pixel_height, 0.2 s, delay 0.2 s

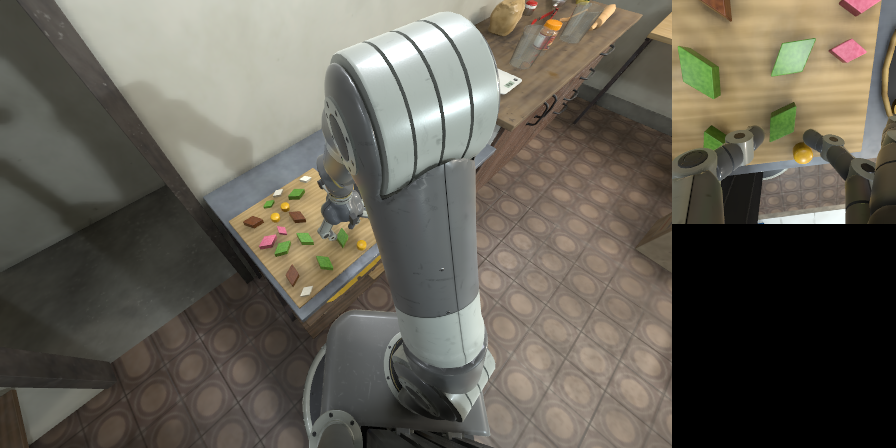R 21 709 429, 5 100 3, 83 -6 55, 44, tips 0 -35 176, 30 118 163, 0 33 178, -30 123 159. Camera 784, 0 84 54, 100 0 0

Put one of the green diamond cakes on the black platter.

R341230064500501501501t500501500i500503497m500499500r500503497
